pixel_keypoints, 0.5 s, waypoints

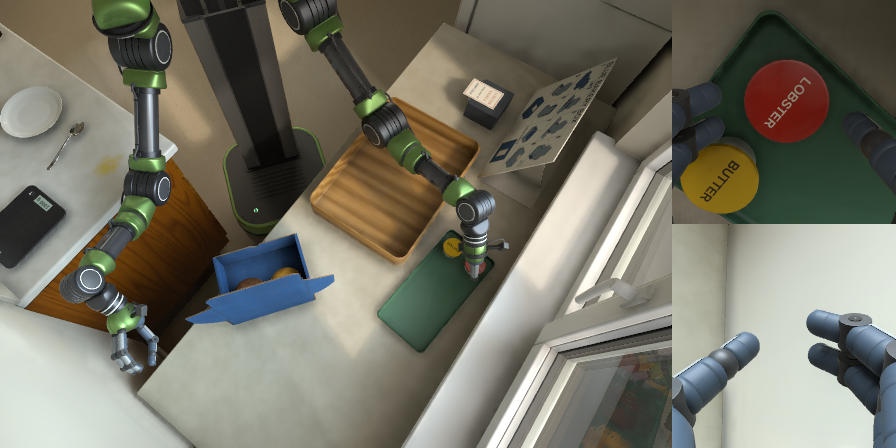R -465 335 1076, 42 90 -11, -42 8 -90, 30, tips 0 -24 146, 12 22 147, -12 22 146. L 402 108 1299, 27 38 88, -13 92 -36, 75, tips 0 46 146, 12 -46 147, -12 -46 147. Base. Camera 2120, -3 -37 -93

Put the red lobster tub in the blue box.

R289637500314701497300711503t500500500i500500500m500500500 L637538520636578520637537517t500499500i500504500m500502500 B500500500
